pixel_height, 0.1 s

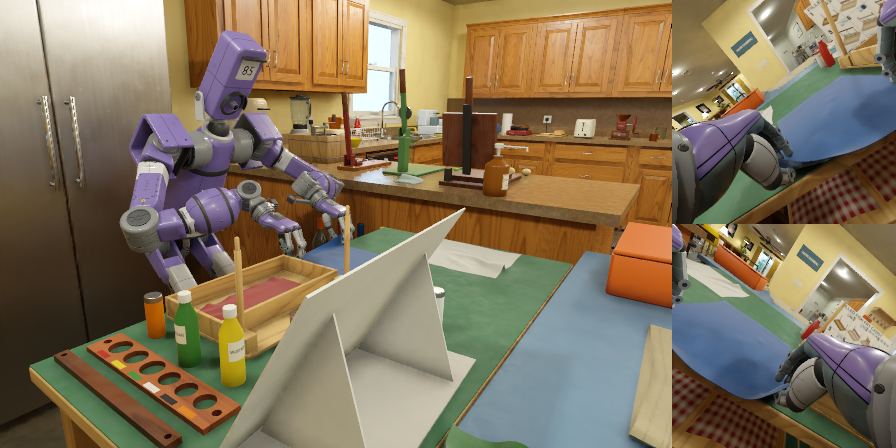R -109 401 1141, 24 95 -20, 74 -31 -59, 11, tips 15 34 123, 24 59 125, 6 61 124, -10 40 65. L 19 403 1308, 25 95 -19, -75 31 59, 16, tips 15 -31 124, 24 -61 125, 6 -62 125, -10 -40 65. Base. Camera 424, 0 26 97, 100 -1 0

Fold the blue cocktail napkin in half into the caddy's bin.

R294257022500500500505t500496501i500503501m500501502r500500502 L340240021500500500495t500495499i499502499m500503499r500500499 B500500500
